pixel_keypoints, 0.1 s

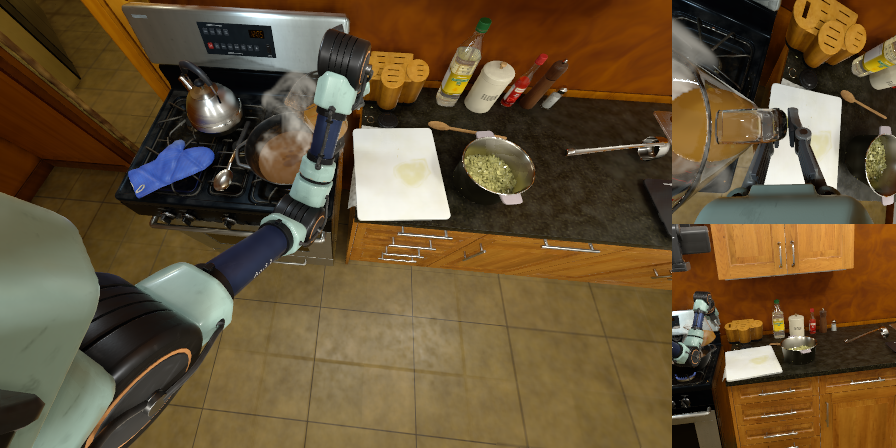R 50 -332 588, 16 -28 95, 93 -27 -24, 10. Base. Head 96 68. Camera 680, 0 -37 -93

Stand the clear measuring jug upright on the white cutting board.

R524290491522313491529310495 B500500500 E500500
